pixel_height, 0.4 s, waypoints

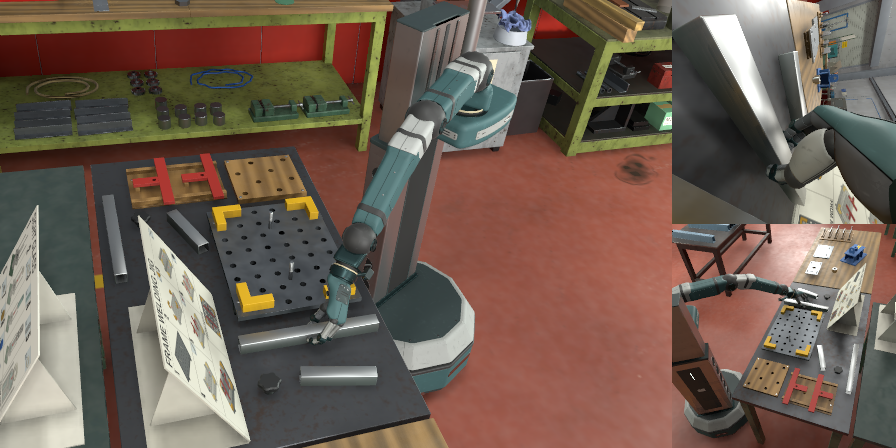R 63 1177 1104, -58 81 -10, 17 0 -99, 25, tips 15 26 124, 23 65 125, 7 67 125. Base. Camera 1196, 6 61 79, 100 -10 0

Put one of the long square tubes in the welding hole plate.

R311327033500500500485t502519495i499489497m500491497 B500500500
